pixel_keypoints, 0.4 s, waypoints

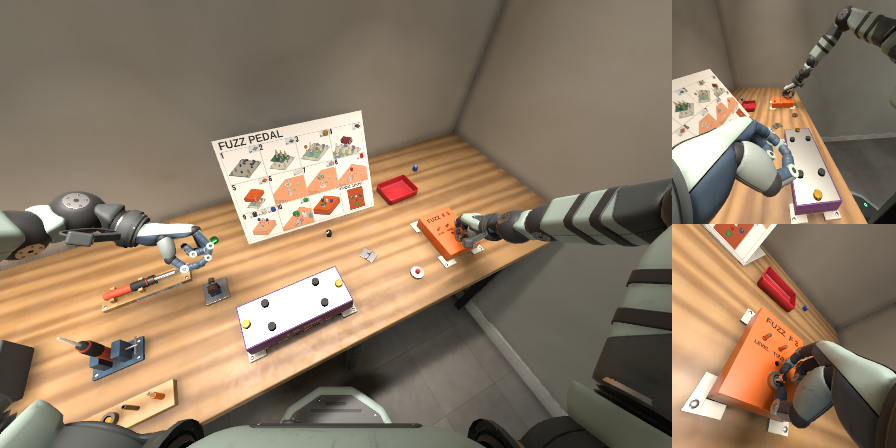R 356 40 731, 1 62 79, -9 -78 62, 7, tips 8 26 91, 17 53 93, 5 37 60, -8 34 54. L -242 79 465, 51 84 17, -75 53 -40, 0, tips 14 -34 90, 16 -42 92, 5 -37 56, -8 -35 50. Base. Head 0 52. Camera 646, 0 -62 -79

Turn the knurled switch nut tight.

R640478501624527496620513504t508496500i498505499m500500499r500500500 L326479500362568500372558500t501497498i501503498m500500500r500500500 B500500500 E496499
